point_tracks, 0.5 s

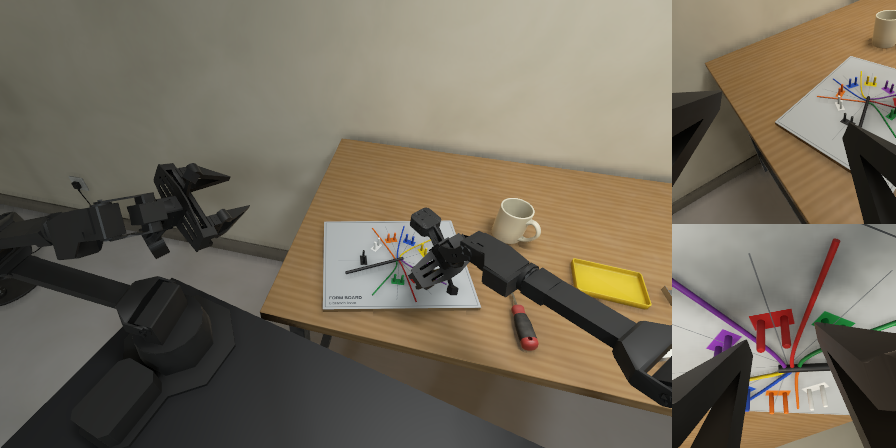R 195 113 821, -22 36 91, -83 42 -36, 35. L -181 -51 650, 64 -23 73, 58 77 -26, 66. Camera 1511, 0 -72 -69
0: (449.9, 258.9, 0.713)
1: (432.1, 268.0, 0.831)
2: (413.7, 279.6, 0.811)
10: (165.1, 207.8, 0.563)
11: (244.4, 212.8, 0.639)
12: (219.7, 176.0, 0.662)

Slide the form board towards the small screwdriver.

0: (446.5, 256.7, 0.745)
1: (428.7, 266.3, 0.863)
2: (410.2, 275.8, 0.843)
